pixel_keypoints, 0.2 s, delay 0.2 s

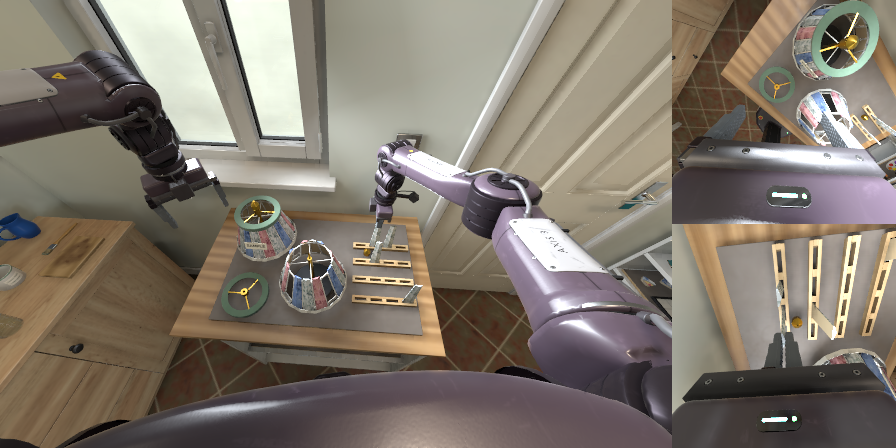R 156 -2 810, 1 62 78, -6 78 -62, 4. L -332 -31 546, 0 62 78, 81 -45 36, 110. Base. Camera 808, 0 -62 -78

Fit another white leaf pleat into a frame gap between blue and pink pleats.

R543450430538486435539491443 L336421499
